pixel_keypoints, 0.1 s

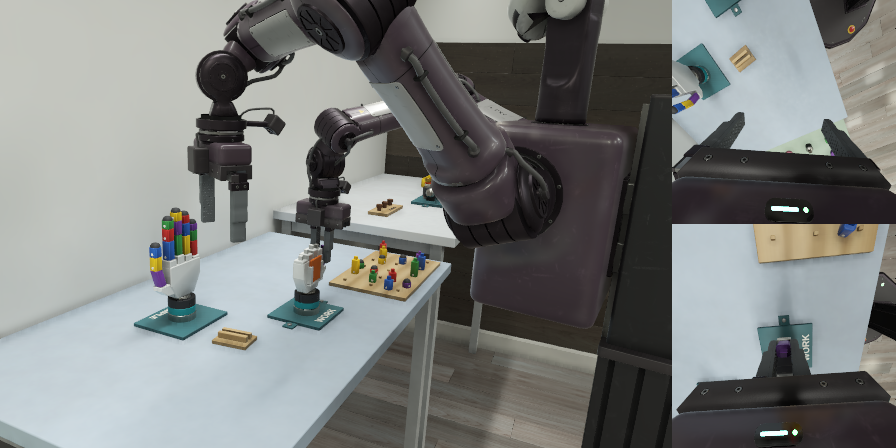R -33 71 1166, -5 97 24, 90 15 -40, 17. L -168 -1 781, -5 97 25, 54 23 -81, 110. Base. Camera 466, 5 -97 -24

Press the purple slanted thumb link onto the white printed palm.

R487476503480554500488556506 L385375501403514501371483501 B500500500
